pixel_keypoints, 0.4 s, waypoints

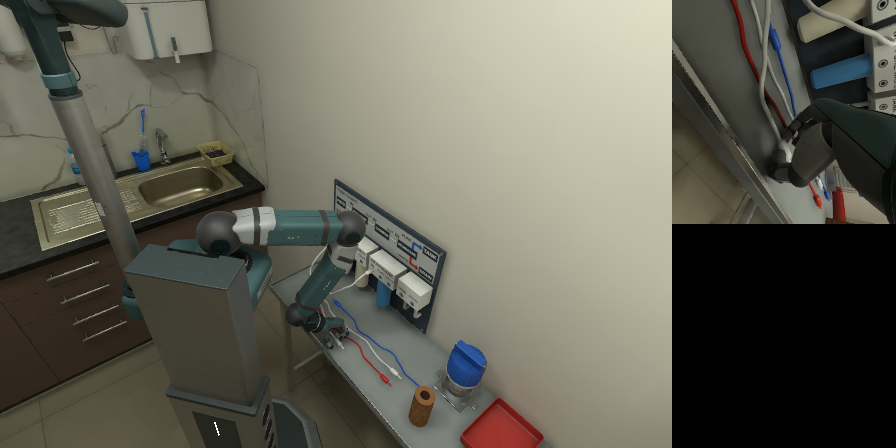R 15 425 1338, 32 90 30, 73 -44 53, 6, tips 17 28 106, 19 55 108, 6 43 74. Base. Camera 1933, 3 -81 -59

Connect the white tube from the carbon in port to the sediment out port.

R492636501502680503505675499t502512496i502489494m500500495 B500500500
